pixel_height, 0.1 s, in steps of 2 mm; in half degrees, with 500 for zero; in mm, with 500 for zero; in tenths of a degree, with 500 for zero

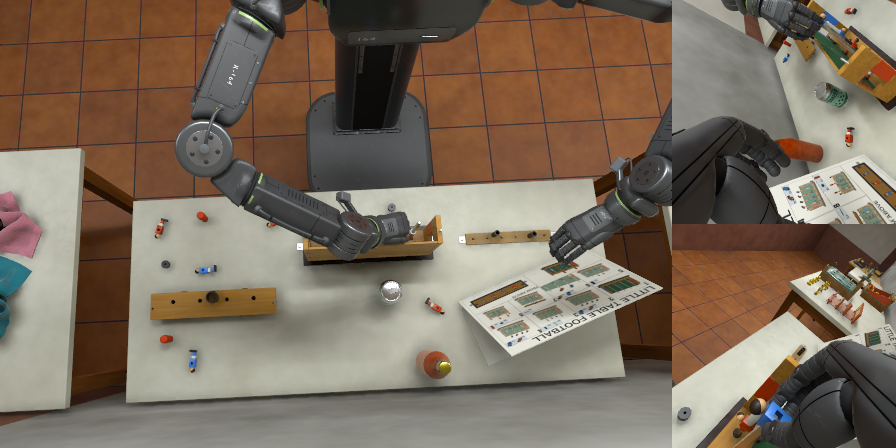R 112 1063 231, 0 99 15, 98 -4 21, 9, tips 12 28 105, 17 50 105, 3 49 106, -10 44 102, -23 45 92. L 452 957 168, 11 94 -32, 95 0 31, 50, tips 12 -8 104, 17 -71 105, 4 -71 105, -10 -71 102, -23 -73 92. Base. Camera 1946, 0 98 21, 100 0 0

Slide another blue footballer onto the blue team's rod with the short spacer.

R387224437483502498491t499514495i500492497m500494497r500499500l500500500 L570243495500500500501t500500500i500500500m500500500r500500500l500501500 B500500500
